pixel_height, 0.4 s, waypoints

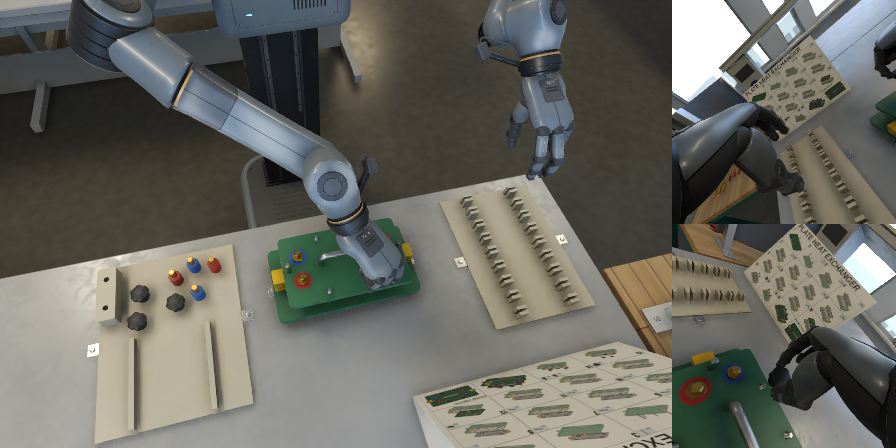R 82 677 306, 0 100 0, 70 0 -72, 14, tips 16 25 123, 25 65 125, 6 45 64, -14 43 57. L 342 563 482, 4 98 -18, -24 18 95, 67, tips 16 -5 124, 27 -88 125, 6 -88 125, -13 -40 67. Base. Camera 803, 1 86 52, 100 -2 0

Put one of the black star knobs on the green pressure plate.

R375271121500501501486t503516496i499486496m500500500r500500500 L523155240501500500501t500500500i500500500m500500500r500500500 B500500500
